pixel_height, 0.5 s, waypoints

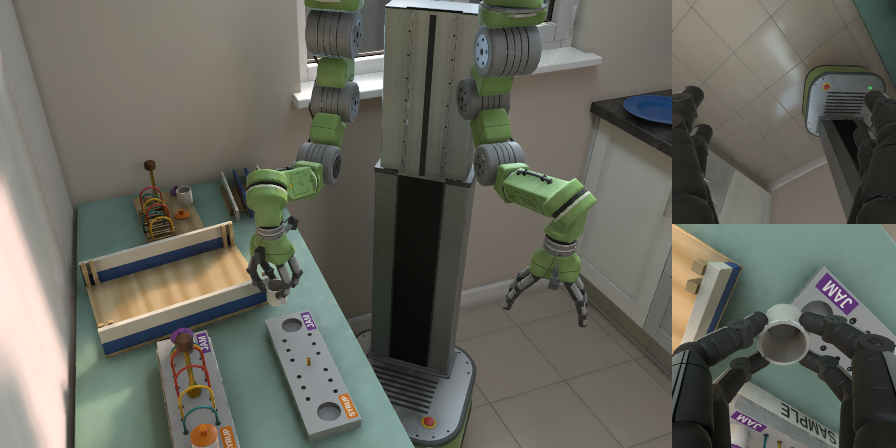R -144 857 1062, 0 100 6, 87 3 -50, 24, tips 19 -20 146, 18 20 146, -18 20 146, -18 -20 146. L 423 847 969, 0 100 0, -93 0 36, 126, tips 18 74 147, 18 -74 147, -18 -74 147, -18 74 147. Base. Camera 974, -1 55 84, 100 1 0

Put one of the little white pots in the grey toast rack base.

R291311070500492499485t499508498i502488496m502489496r502512496 L545306127500500500500 B500500500
